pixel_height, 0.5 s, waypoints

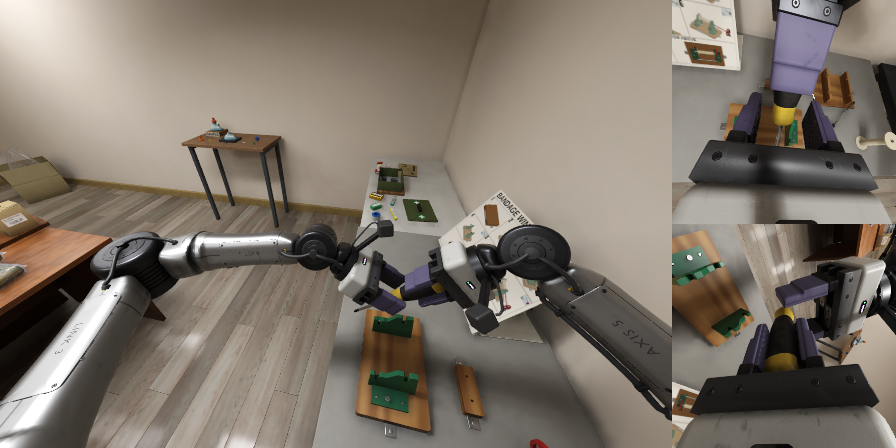R 150 338 254, -69 71 16, -68 -71 21, 31. L 113 361 263, 85 46 -26, -27 -5 -96, 52. Base. Head 29 37. Camera 653, 0 60 80, 100 0 0

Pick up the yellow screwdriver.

R418288315500500500469 L369279314503497505500 B500500500
